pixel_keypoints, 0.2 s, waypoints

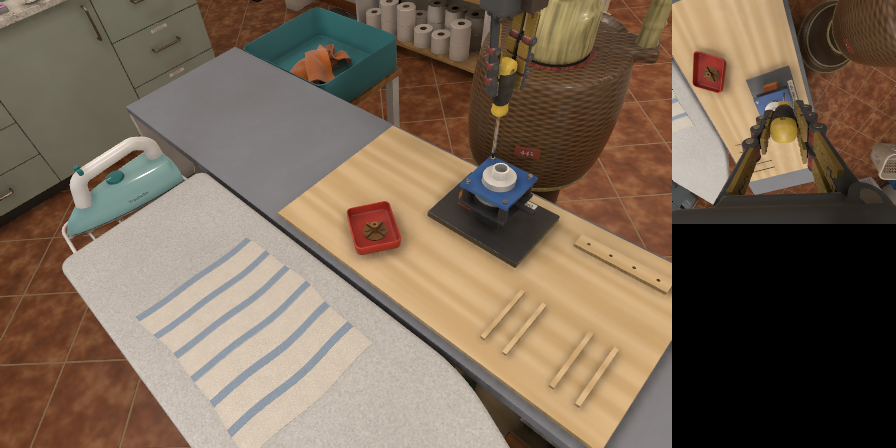R 271 -236 774, 13 65 75, 86 -44 24, 31. Camera 747, -12 -65 -75

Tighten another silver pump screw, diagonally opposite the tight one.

R677174504652286514679282493
